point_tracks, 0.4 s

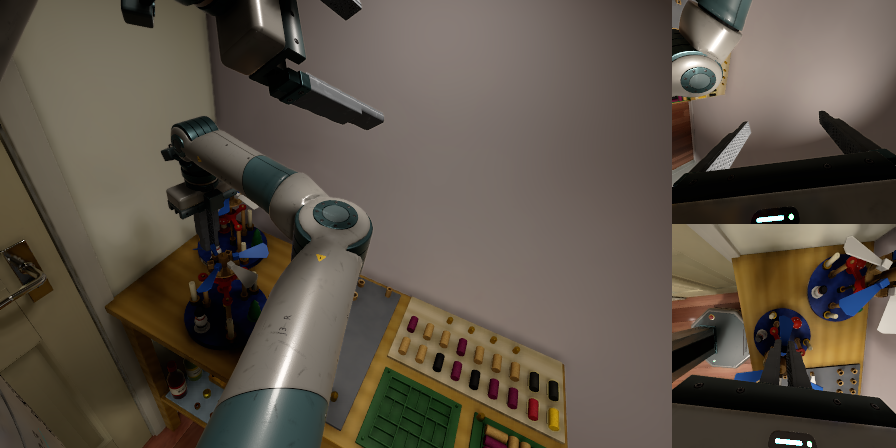R -287 41 809, -14 75 65, 64 -43 64, 11. L 24 -179 392, 63 4 78, -16 -97 18, 128. Base. Camera 1610, 12 -77 -63
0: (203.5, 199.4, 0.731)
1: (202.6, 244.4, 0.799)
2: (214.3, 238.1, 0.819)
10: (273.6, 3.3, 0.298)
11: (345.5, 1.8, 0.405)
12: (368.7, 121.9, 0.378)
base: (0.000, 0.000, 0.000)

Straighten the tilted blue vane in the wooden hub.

0: (208.8, 201.8, 0.721)
1: (205.3, 242.2, 0.798)
2: (212.9, 238.1, 0.811)
10: (273.7, 3.2, 0.298)
11: (345.6, 1.8, 0.405)
12: (368.7, 121.9, 0.378)
